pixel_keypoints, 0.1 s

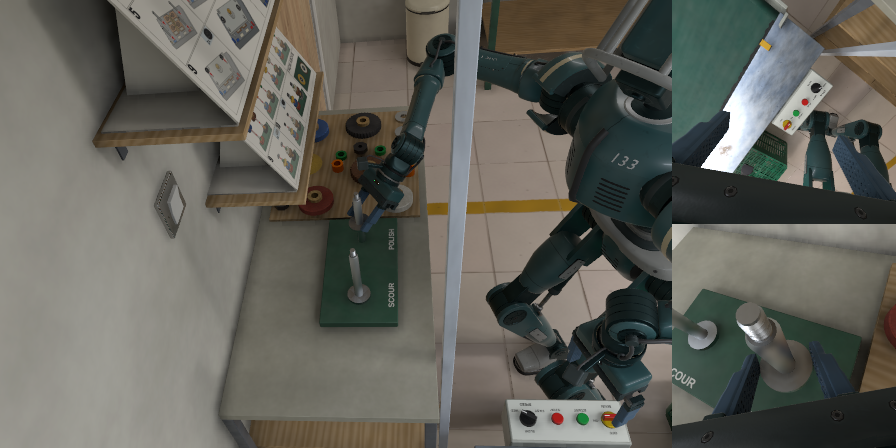R 57 -12 1366, -52 78 34, -49 -61 63, 53. L 423 264 907, 12 67 74, -31 -68 67, 110. Base. Camera 1906, -12 -67 -74

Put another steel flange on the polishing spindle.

R550451523530520524518496519 L776685500 B500500500
